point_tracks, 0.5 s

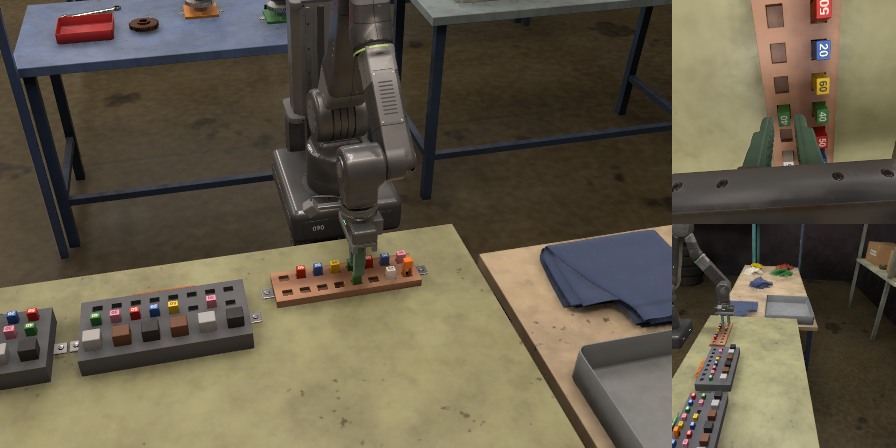R 40 78 1416, 0 80 60, -22 -59 78, 21. Base. Camera 971, 0 -80 -60
0: (356.9, 213.5, 1.343)
1: (358.5, 270.7, 1.400)
2: (353.3, 257.3, 1.432)
base: (0.000, 0.000, 0.000)

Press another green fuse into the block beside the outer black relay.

0: (357.1, 216.2, 1.348)
1: (358.7, 273.2, 1.404)
2: (353.5, 259.7, 1.436)
